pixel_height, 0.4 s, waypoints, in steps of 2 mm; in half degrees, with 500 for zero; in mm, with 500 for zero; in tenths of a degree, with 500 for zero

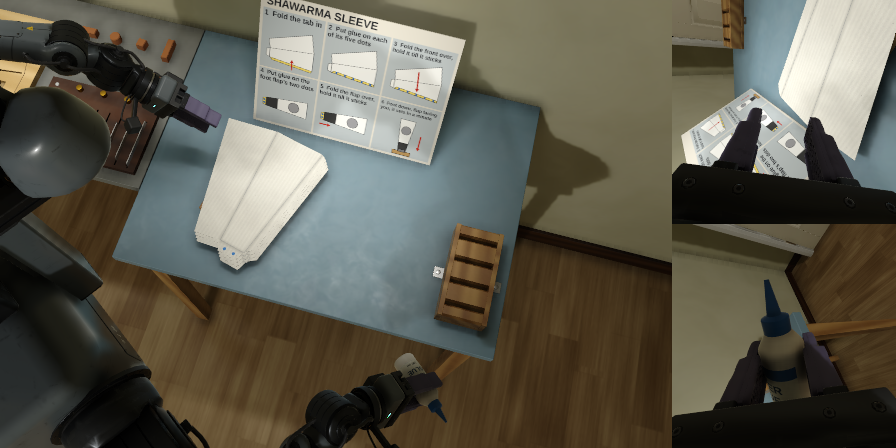R 158 1175 124, 80 54 27, -36 78 -51, 39. L -259 1128 640, 78 59 -22, -54 81 23, 46. Base. Camera 2091, 0 94 35, 100 0 0

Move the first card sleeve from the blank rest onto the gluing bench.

R426389459500500500462 L208121481 B494509494
